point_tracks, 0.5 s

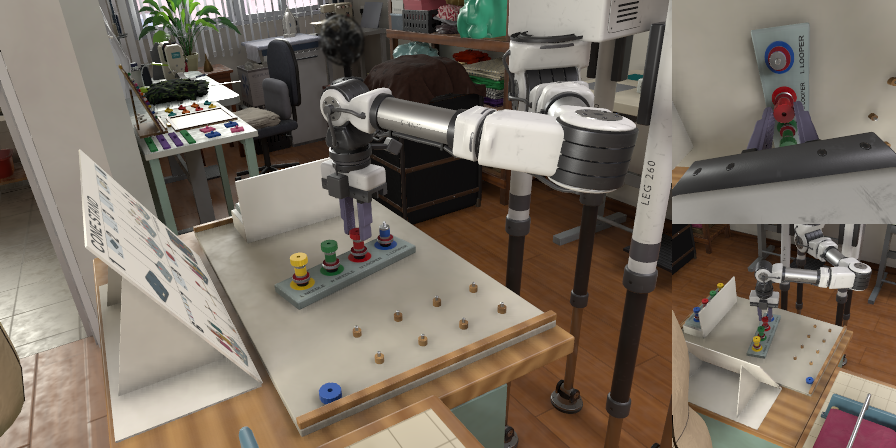R 38 10 932, 10 89 44, 68 26 -68, 28. Base. Camera 501, -10 -89 -44
0: (350.7, 164.1, 0.879)
1: (346.9, 224.8, 0.949)
2: (366.4, 232.2, 0.916)
base: (0.000, 0.000, 0.000)

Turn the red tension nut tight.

0: (351.3, 163.5, 0.879)
1: (357.0, 225.5, 0.941)
2: (356.9, 230.6, 0.923)
